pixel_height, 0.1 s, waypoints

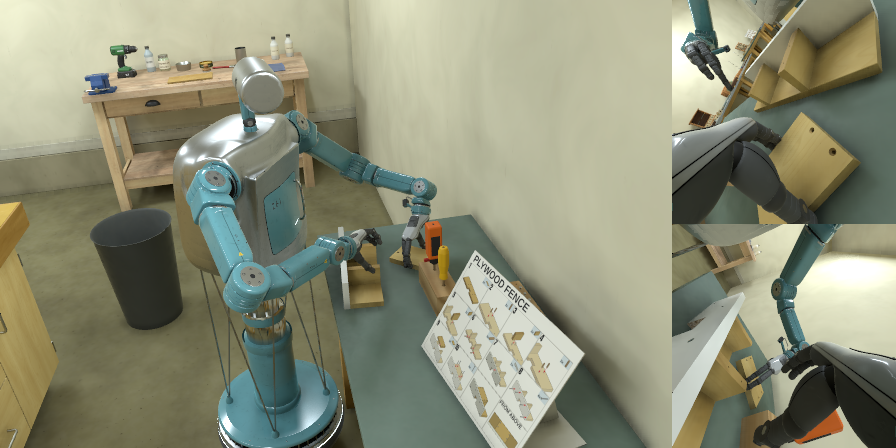R 38 915 1487, 57 78 25, 19 -43 88, 80, tips 15 -1 124, 22 94 125, 4 94 125. L 182 1039 1666, 17 98 -12, 59 0 81, 96, tips 14 9 124, 21 -105 124, 4 -103 125. Base. Camera 1055, -4 47 88, 100 8 0

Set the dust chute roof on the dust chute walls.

R373255140500500500499t501501500i500500500m500500500 L413256015500528500487t501490502i501505502m500502501 B500500500
